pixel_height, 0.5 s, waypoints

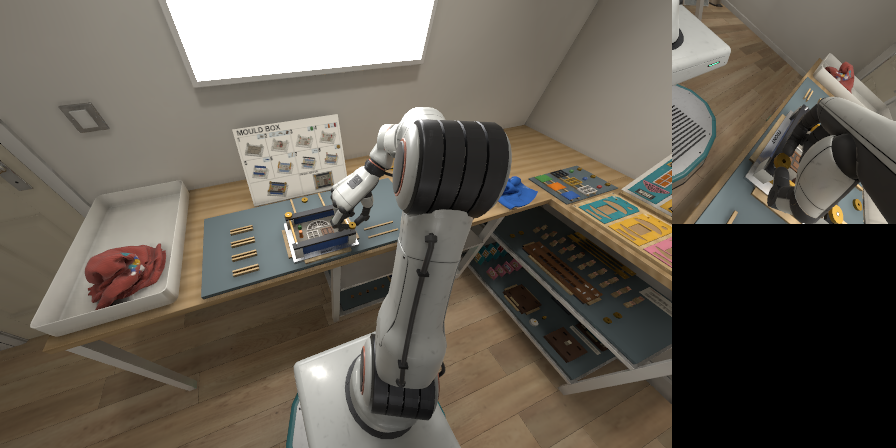R 50 572 516, 0 100 0, -89 0 -46, 8, tips 24 45 154, 25 87 156, 9 63 92, -14 60 82, -31 59 74. Base. Camera 669, 0 74 68, 100 0 0

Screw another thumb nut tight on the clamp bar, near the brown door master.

R350227089498501503492t501502499i500497499m500499501r500500500l501500500 B500500500
